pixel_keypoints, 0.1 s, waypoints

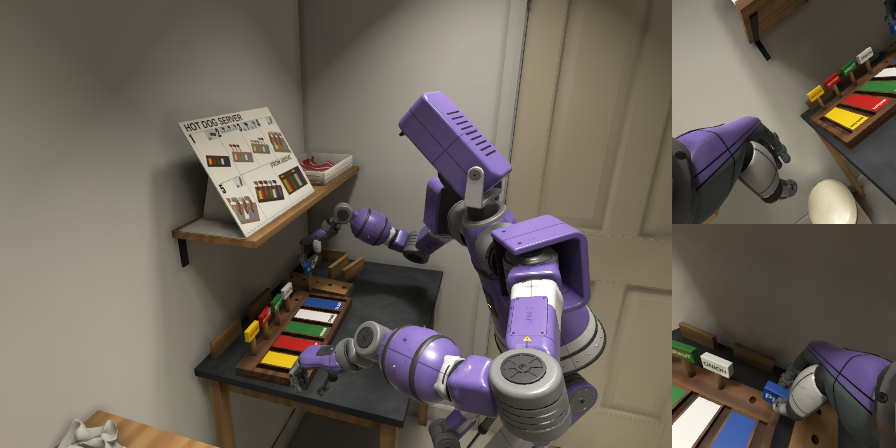R -97 146 1513, -9 100 2, -95 -9 30, 9, tips 15 34 125, 21 58 126, 4 58 125, -13 55 122. L -50 353 935, -22 87 43, 89 36 -29, 25, tips 15 -27 124, 21 -67 125, 4 -67 126, -13 -67 122. Base. Camera 792, -2 -94 -34

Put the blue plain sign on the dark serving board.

R469514487468566488463564486t498517494i500489496m500498499r500496498 L487677499484744501468732498t500499500i500501500m500500500 B500500500
